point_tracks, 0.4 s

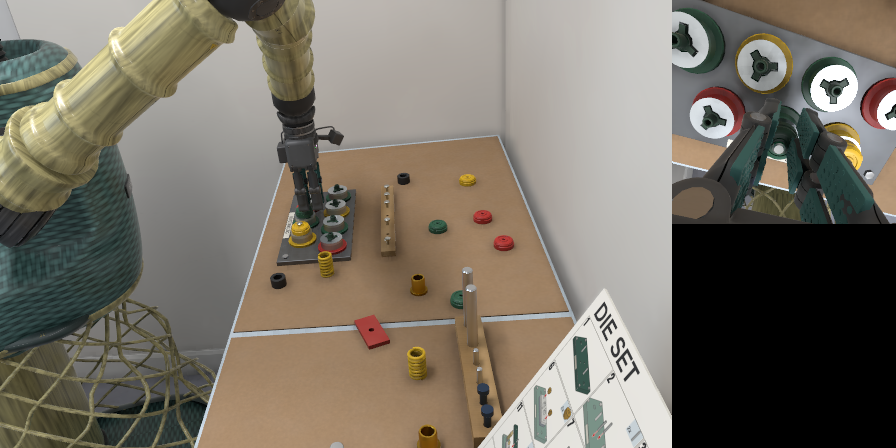R -53 -52 1347, 13 86 49, -5 50 -87, 19. Base. Camera 676, -13 -86 -49
0: (301.0, 145.4, 1.289)
1: (310.6, 193.9, 1.364)
2: (309.0, 202.4, 1.331)
base: (0.000, 0.000, 0.000)

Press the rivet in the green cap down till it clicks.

0: (300.1, 142.3, 1.286)
1: (309.4, 193.1, 1.353)
2: (308.6, 197.4, 1.336)
